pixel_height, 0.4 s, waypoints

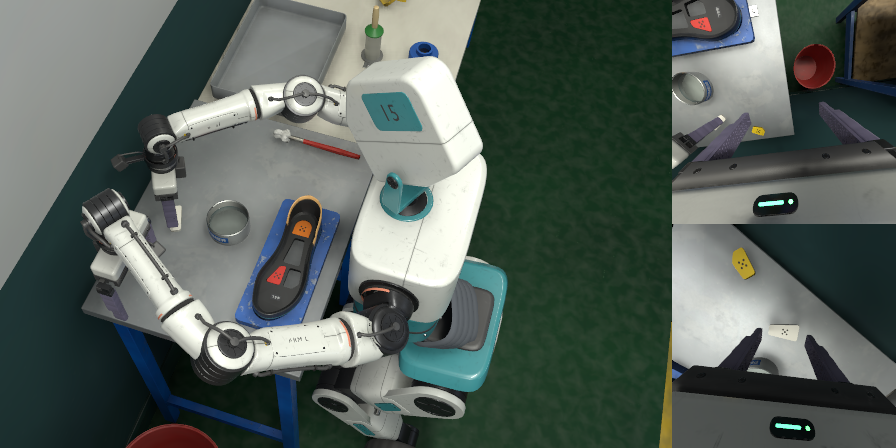R -334 1469 937, -5 100 -1, -18 0 98, 80. L -349 1339 676, 0 100 0, -31 0 -95, 128. Base. Camera 1530, 2 85 52, 100 -3 0

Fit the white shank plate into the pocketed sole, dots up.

R173215017500499500500 L136282191 B500500500
